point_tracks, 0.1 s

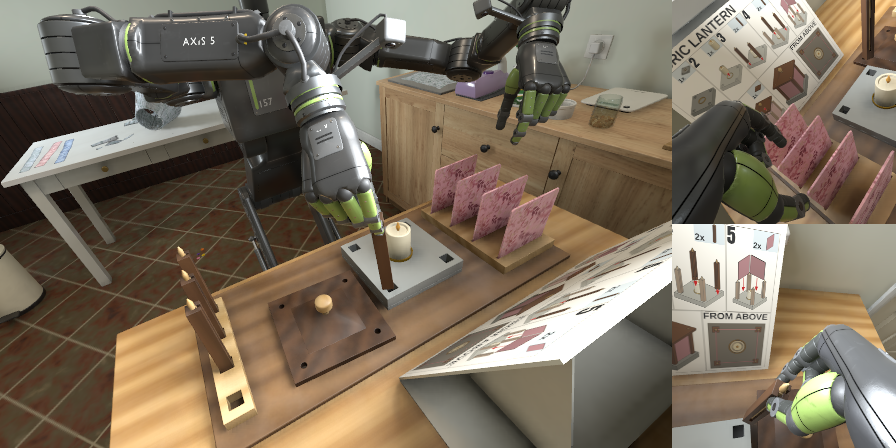R 50 -5 407, 42 67 61, -1 68 -74, 4, tips 15 34 124, 16 60 125, 7 45 63, -10 42 56, -22 41 51. L 307 -168 574, -11 80 59, 5 -59 81, 35, tips 15 -12 125, 15 -81 125, 6 -43 74, -10 -40 66, -21 -39 59. Base. Camera 1277, -12 -80 -59
0: (335.1, 139.8, 0.334)
1: (373.9, 212.6, 0.416)
2: (375.4, 225.3, 0.399)
3: (0.015, 0.034, 0.124)
4: (0.016, 0.060, 0.125)
5: (0.007, 0.045, 0.063)
6: (-0.010, 0.042, 0.056)
7: (-0.022, 0.041, 0.051)
10: (541.0, 53.6, 0.503)
11: (502.2, 123.4, 0.596)
12: (514.3, 134.2, 0.551)
13: (0.015, -0.012, 0.125)
14: (0.015, -0.081, 0.125)
15: (0.006, -0.043, 0.074)
16: (-0.010, -0.040, 0.066)
17: (-0.021, -0.039, 0.059)
base: (0.000, 0.000, 0.000)

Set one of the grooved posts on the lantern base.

0: (387.6, 127.6, 0.345)
1: (410.5, 195.6, 0.436)
2: (417.2, 204.6, 0.422)
3: (0.019, 0.066, 0.109)
4: (0.022, 0.027, 0.109)
5: (0.006, 0.045, 0.063)
6: (-0.011, 0.042, 0.056)
7: (-0.021, 0.041, 0.051)
10: (541.0, 53.9, 0.504)
11: (502.2, 123.5, 0.597)
12: (514.4, 134.5, 0.552)
13: (0.015, -0.011, 0.124)
14: (0.015, -0.082, 0.125)
15: (0.006, -0.044, 0.073)
16: (-0.010, -0.041, 0.065)
